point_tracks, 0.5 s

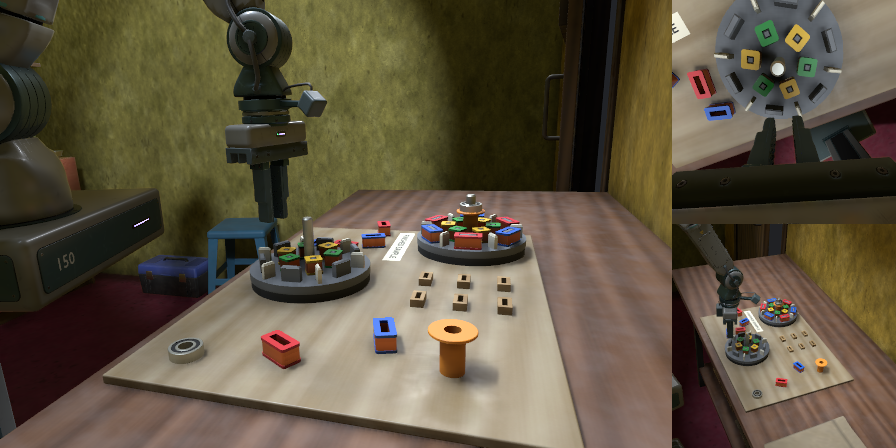R -87 -17 666, 4 97 25, -58 22 -78, 18. Camera 1042, -5 -97 -25
0: (265.7, 122.6, 0.637)
1: (281.3, 207.8, 0.681)
2: (262.7, 213.4, 0.652)

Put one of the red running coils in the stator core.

0: (321.0, 117.3, 0.707)
1: (339.5, 194.6, 0.751)
2: (309.0, 199.4, 0.724)
